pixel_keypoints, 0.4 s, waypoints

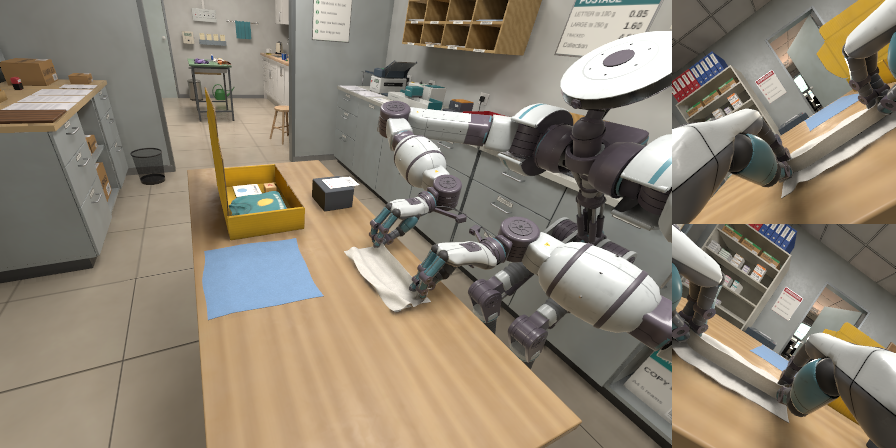R 123 49 885, -59 79 18, -69 -37 -63, 0, tips 23 54 151, 28 69 155, 6 61 151. L 199 148 736, -61 77 21, 70 40 59, 0, tips 23 -54 153, 31 -67 156, 6 -60 153. Base. Camera 525, 7 -85 -52

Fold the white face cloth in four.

R568475499545528503538524497t498493502i500500500m500509503 L617537500584597501579593501t499502500i498503499m500495502 B501500500
